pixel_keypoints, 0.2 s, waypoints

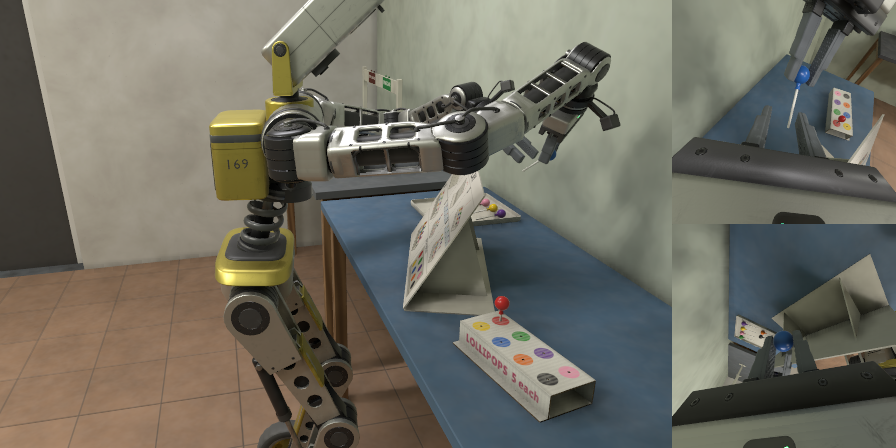R 437 -146 1136, -4 66 75, -62 58 -53, 25. L 413 -152 1206, 51 71 -48, -84 27 -48, 34. Base. Camera 610, -2 -93 -36

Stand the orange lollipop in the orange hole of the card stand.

R726331470711402466706417465 L638329527664383533679376536 B500500500
